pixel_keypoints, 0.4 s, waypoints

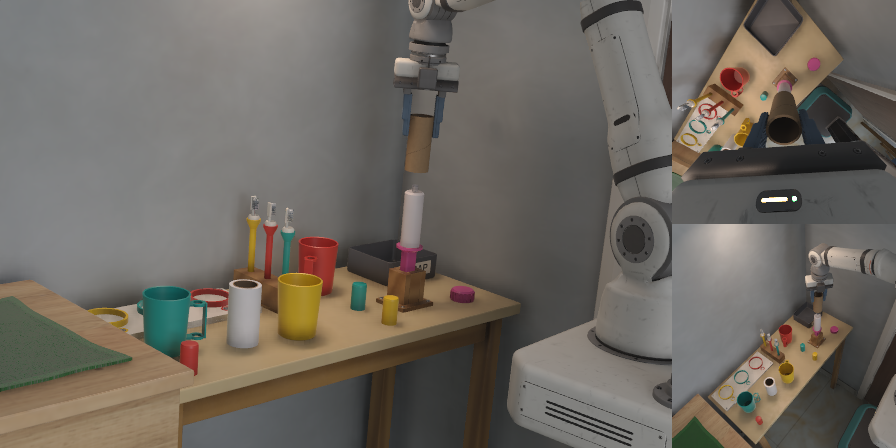R 150 -167 1983, -8 96 25, 100 8 1, 42. Base. Camera 645, 7 -97 -25

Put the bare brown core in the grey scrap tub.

R574318565554410565583414564 B500500500
